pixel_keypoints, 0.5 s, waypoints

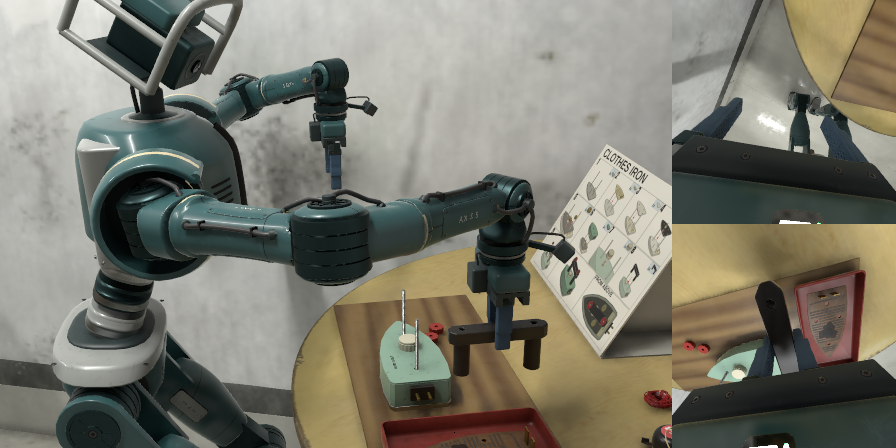R 235 160 1108, 4 94 35, 10 35 -93, 27. L -6 -103 1602, 3 94 35, 10 35 -93, 110. Base. Camera 1467, -4 -94 -35

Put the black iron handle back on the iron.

R645472503639585491647592514 L494341501500439500493414500 B500500500
